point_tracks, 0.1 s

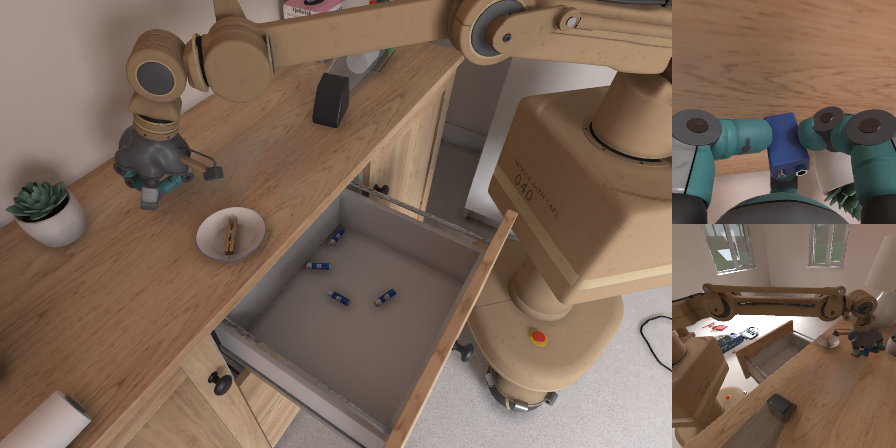R -301 -54 664, -33 69 64, -70 27 -66, 22, tips 0 -21 109, 20 12 109, -18 10 109. Camera 726, -1 -66 -75
0: (155.1, 128.2, 0.588)
1: (164.0, 187.1, 0.678)
2: (138.2, 192.7, 0.650)
3: (0.000, -0.021, 0.109)
4: (0.020, 0.012, 0.109)
5: (-0.018, 0.010, 0.109)

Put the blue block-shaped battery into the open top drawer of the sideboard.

0: (167.0, 119.7, 0.564)
1: (170.0, 183.6, 0.649)
2: (153.3, 187.7, 0.630)
3: (0.000, -0.017, 0.106)
4: (0.014, 0.008, 0.104)
5: (-0.013, 0.007, 0.105)
